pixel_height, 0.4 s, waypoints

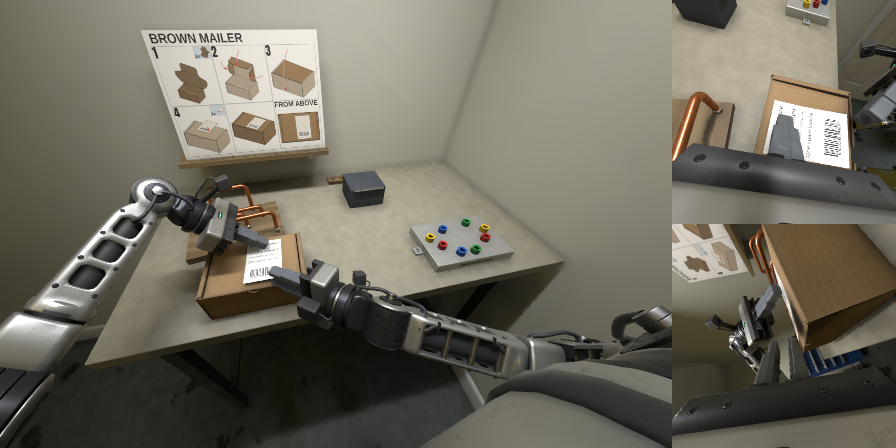R -110 356 248, -88 11 46, 4 99 -16, 13. L -168 371 350, 70 70 16, 22 1 -98, 0. Base. Head -22 42. Camera 472, 0 67 74, 100 0 0

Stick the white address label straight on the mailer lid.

R302265137501500500514 L260246111499500500501 B501500500 E501500
